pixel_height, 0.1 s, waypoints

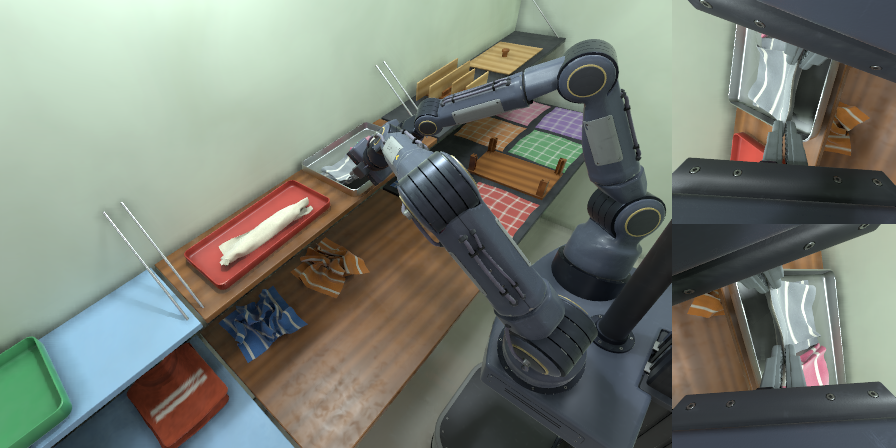R 53 611 906, -58 73 38, -45 -67 59, 4. L -6 610 844, -40 73 56, 61 67 -42, 3. Base. Camera 1013, -7 69 73, 100 10 0

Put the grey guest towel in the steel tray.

R377161396498499498499 L358175397497500497500 B500500500
